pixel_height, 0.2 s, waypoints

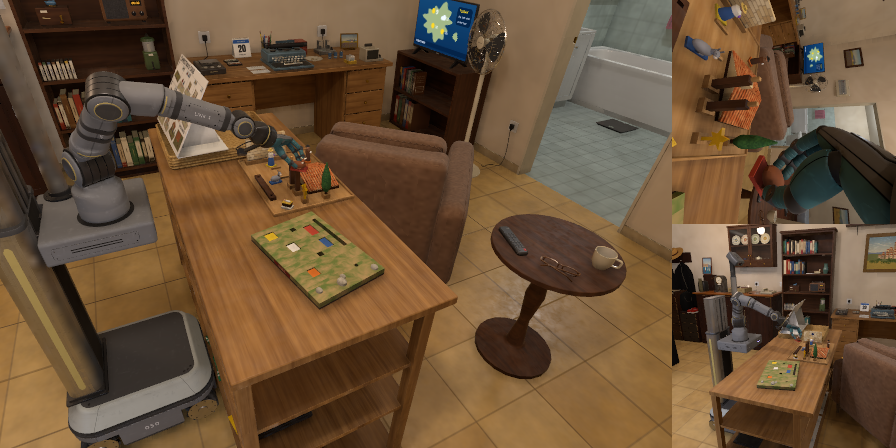R -96 567 1119, 59 79 -15, 39 -12 91, 18, tips 13 23 105, 18 53 105, 3 53 105. Base. Camera 752, 2 58 82, 100 -4 0

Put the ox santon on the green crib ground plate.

R301172173501526498485t500505499i500498499m500498499 B500500500
